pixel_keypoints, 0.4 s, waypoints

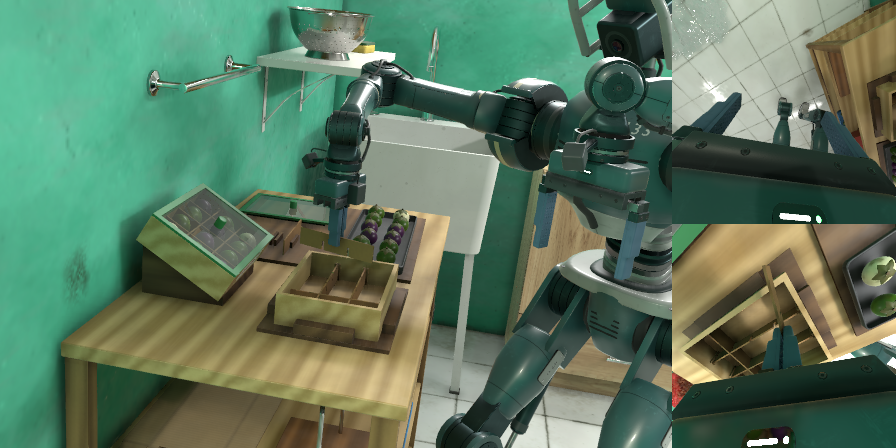R 0 27 1419, -9 95 30, 51 -22 83, 2. L 306 36 946, -9 95 30, -61 -29 74, 110. Base. Camera 1318, 9 -95 -30

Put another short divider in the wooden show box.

R513452444506550446508546445 L760402500 B500500500
